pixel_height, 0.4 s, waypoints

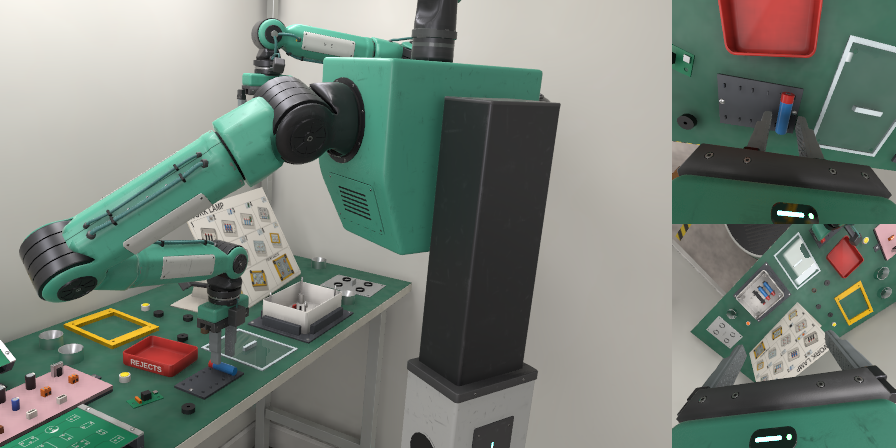R -156 137 1444, 0 100 0, -86 0 -52, 110. L -203 589 1165, 0 100 0, 49 0 87, 34. Base. Camera 635, 1 24 97, 100 -6 0

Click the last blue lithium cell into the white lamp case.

R266126498500500500500 L222363022500500500500 B500500500
